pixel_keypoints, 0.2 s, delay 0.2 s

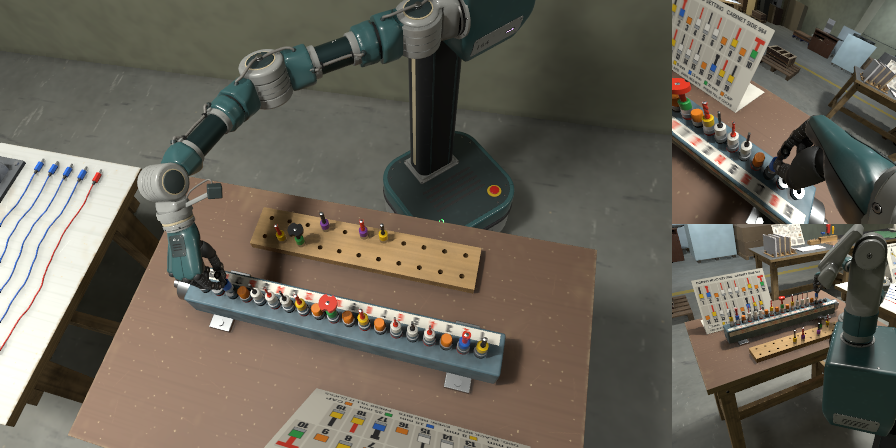R -230 110 1038, 41 50 76, -11 86 -50, 0, tips 16 37 123, 17 56 124, 7 45 63, -10 43 56, -22 42 51. Base. Camera 1874, -13 -47 -87

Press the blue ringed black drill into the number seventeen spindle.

R348543509386576508384590508t504523490i504478489r500500500l501499500 B500500500
